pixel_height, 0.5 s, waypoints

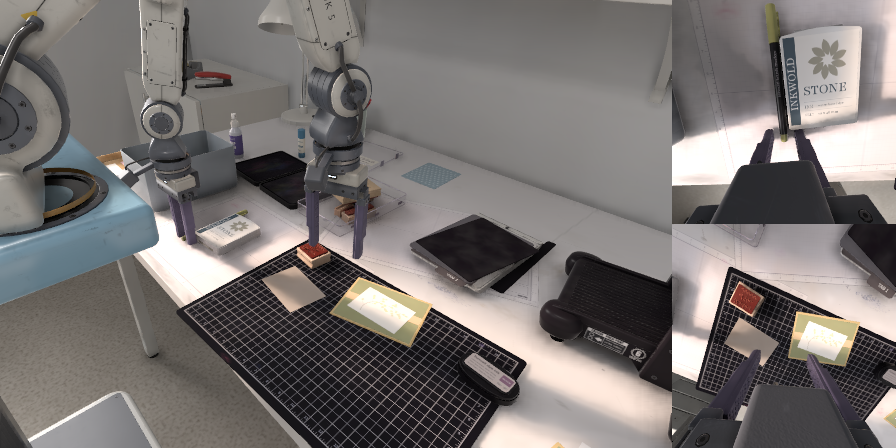R 9 375 545, 1 100 0, 91 0 -42, 66. L -293 471 706, 0 100 0, 73 0 -68, 29. Camera 484, 1 53 85, 100 -3 0

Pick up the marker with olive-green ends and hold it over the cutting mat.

R334244109500499500500 L185232016500500500471
